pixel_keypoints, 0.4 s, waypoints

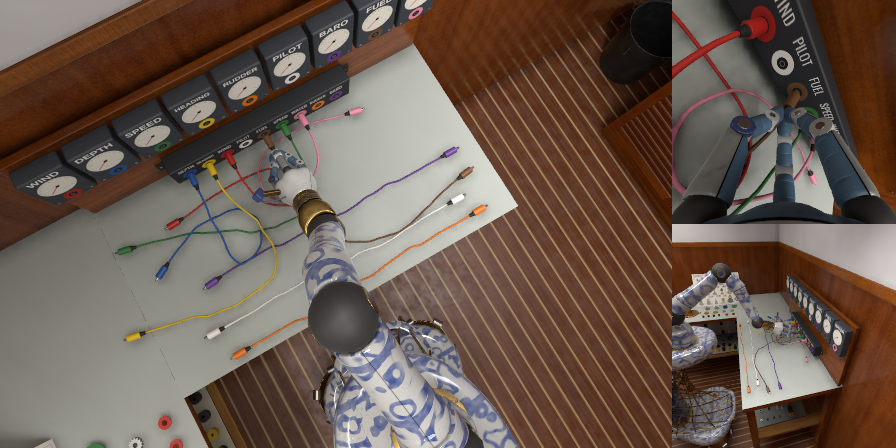R -133 -151 1148, -46 -68 58, 62 -71 -34, 0, tips 0 -7 148, 4 3 148, -7 5 149. Base. Camera 2018, 0 -18 -98

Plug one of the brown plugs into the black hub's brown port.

R463457525436402503443390500t500514493i486491490m516490490 B500500500
